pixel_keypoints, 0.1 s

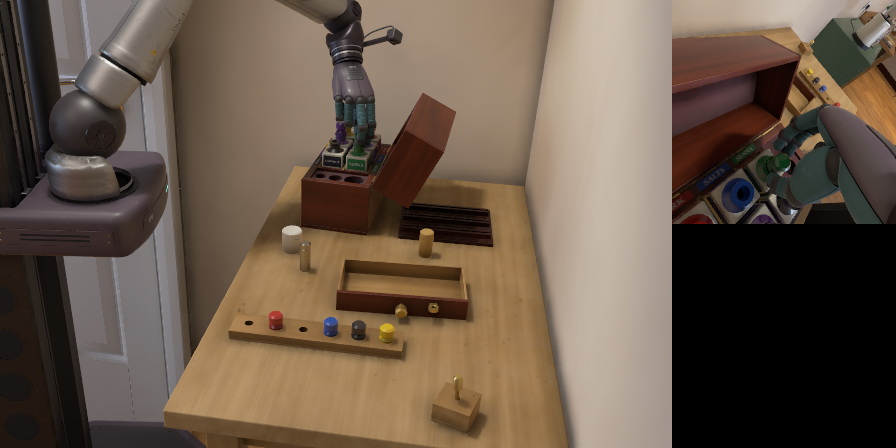R 48 -173 1447, -1 90 44, 21 43 -88, 27, tips 15 26 124, 24 67 126, 7 68 126, -10 40 66, -22 39 60. Base. Camera 667, 3 -89 -45

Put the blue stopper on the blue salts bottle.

R525271498521355500527368496t500497500i500503500m500503500r500500500l500500500 B500500500
